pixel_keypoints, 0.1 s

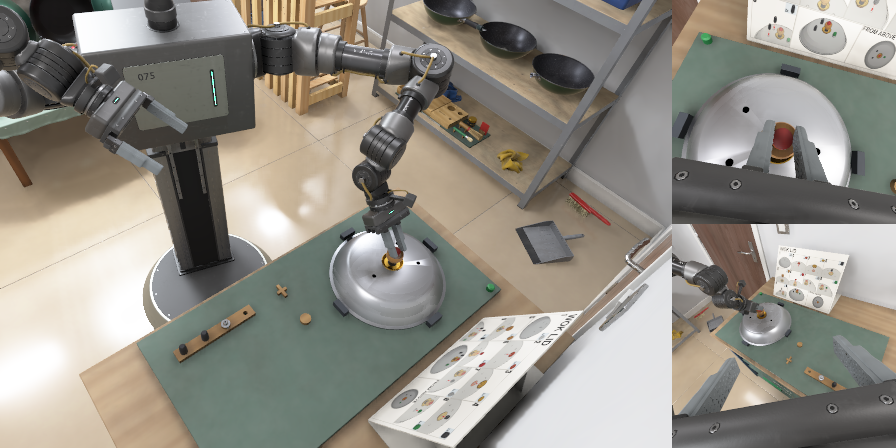R -303 -141 834, 76 51 40, -14 73 -67, 110. L 155 64 1167, 34 89 32, -75 46 -47, 23. Base. Camera 1904, 10 -63 -77

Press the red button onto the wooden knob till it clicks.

R269320500 L546473499557539504563533495 B500500500
